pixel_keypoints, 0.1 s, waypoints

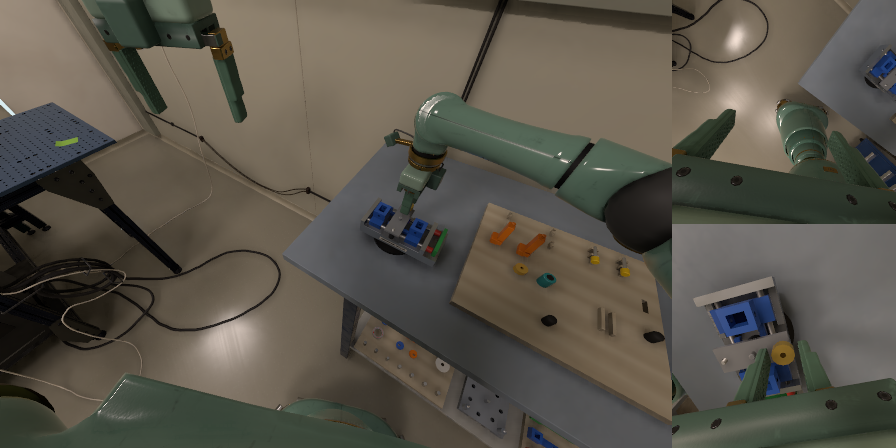R 174 -48 576, 0 62 78, 57 -64 51, 34. L -186 -157 323, 0 62 78, 98 15 -12, 110. Base. Camera 513, 0 -62 -78

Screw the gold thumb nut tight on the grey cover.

R585406500575481495568456505 L302138496 B500500500
